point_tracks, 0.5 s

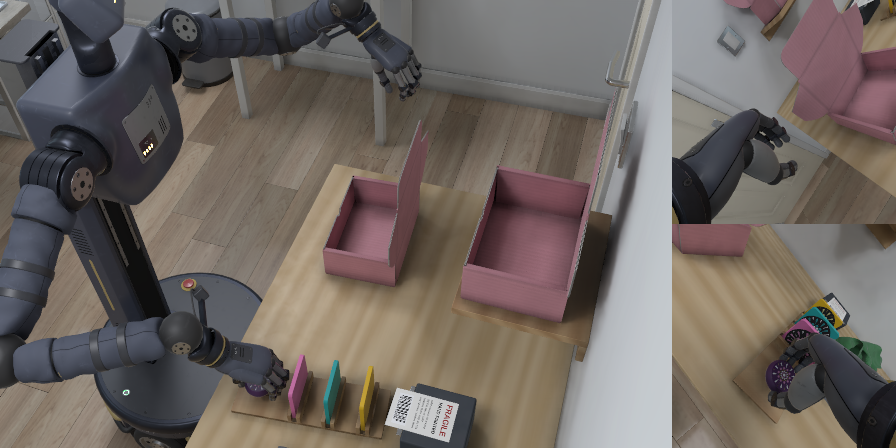R -145 296 1452, 6 67 74, 100 -6 -3, 50, tips 15 14 125, 21 79 126, 4 79 126, -13 73 122, -28 75 109. L 134 -294 1699, 26 65 72, -68 -41 61, 30, tips 15 -24 125, 21 -69 125, 4 -69 125, -12 -69 121, -27 -71 109. Base. Camera 1313, -6 -67 -74
0: (248.6, 344.9, 1.363)
1: (239.7, 380.8, 1.453)
2: (276.4, 378.6, 1.451)
3: (0.015, 0.014, 0.125)
4: (0.021, 0.079, 0.126)
5: (0.004, 0.079, 0.126)
6: (-0.013, 0.073, 0.122)
7: (-0.028, 0.075, 0.109)
10: (383.9, 46.1, 1.613)
11: (387.2, 86.8, 1.714)
12: (403.8, 93.6, 1.684)
13: (0.015, -0.024, 0.125)
14: (0.021, -0.069, 0.125)
15: (0.004, -0.069, 0.125)
16: (-0.012, -0.069, 0.121)
17: (-0.027, -0.071, 0.109)
base: (0.000, 0.000, 0.000)

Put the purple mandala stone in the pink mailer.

0: (260.3, 301.7, 1.325)
1: (254.6, 341.7, 1.414)
2: (283.9, 339.1, 1.414)
3: (0.016, 0.032, 0.122)
4: (0.021, 0.067, 0.124)
5: (0.004, 0.071, 0.124)
6: (-0.013, 0.072, 0.122)
7: (-0.028, 0.074, 0.109)
10: (383.8, 45.9, 1.613)
11: (387.2, 86.6, 1.715)
12: (403.7, 93.4, 1.684)
17: (-0.027, -0.072, 0.109)
